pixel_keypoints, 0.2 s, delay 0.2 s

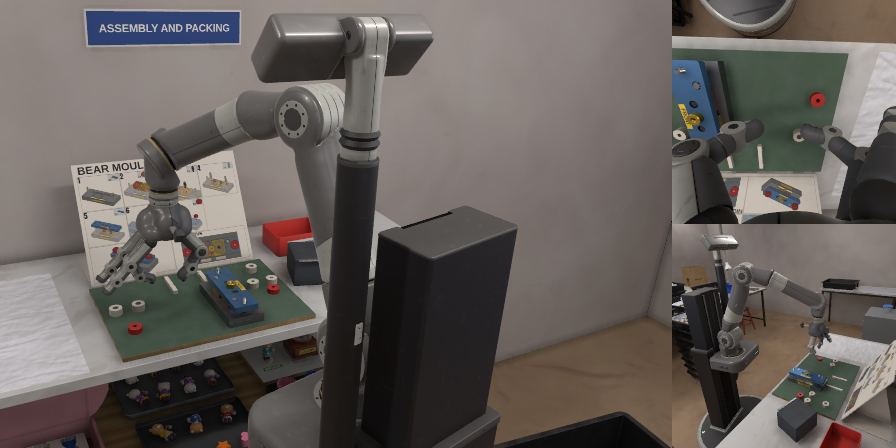R -364 118 1477, -7 93 37, -88 12 -46, 45, tips 0 -38 162, 30 125 157, 0 31 160, -30 124 157. Base. Camera 812, 6 -92 -38

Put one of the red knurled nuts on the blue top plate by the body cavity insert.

R315519492330593493303600493t500502496i500499500m500500501r500500499 B500500500
